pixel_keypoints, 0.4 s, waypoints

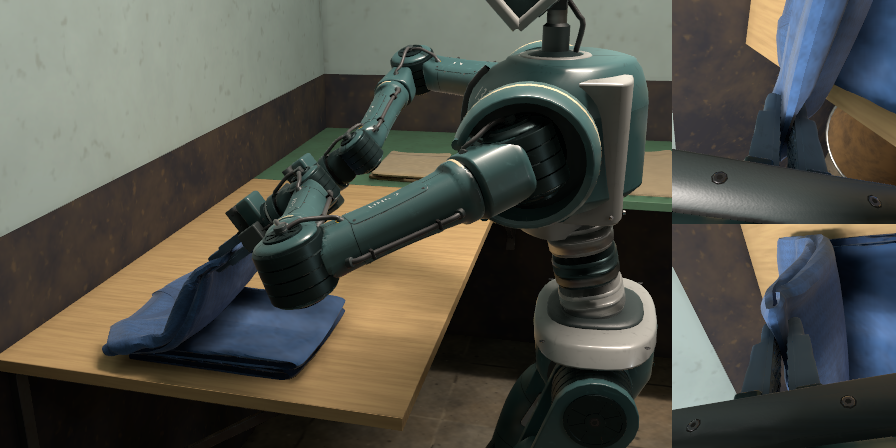R -111 -18 1548, -74 51 44, 60 80 8, 7. L -186 59 1353, -74 52 42, 60 79 8, 8. Base. Camera 1489, -3 -94 -33

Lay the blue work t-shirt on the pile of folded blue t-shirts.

R532515506476546504482562505 L488589507432642506425624505 B500500500
